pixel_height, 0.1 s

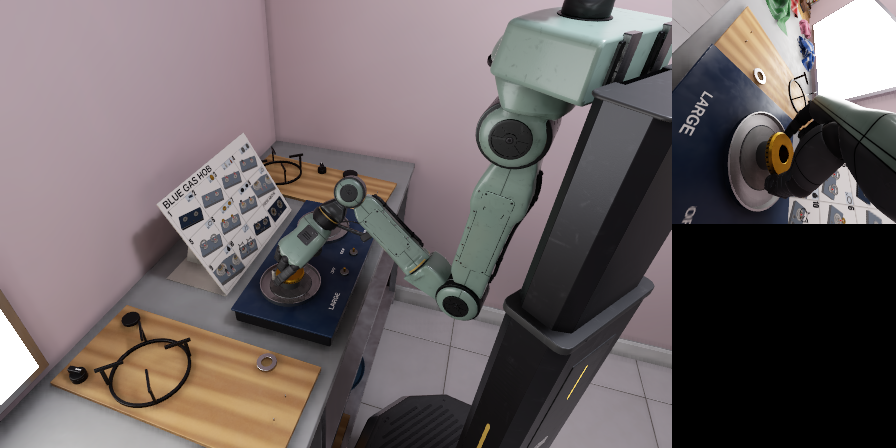R -105 760 798, -36 89 27, -62 -1 -78, 46, tips 19 12 149, 20 99 150, 8 54 76, -14 51 67. Base. Camera 865, 1 61 80, 100 -1 0

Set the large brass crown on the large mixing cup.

R290271106500500500499t501500500i500500500m500499501r500500500
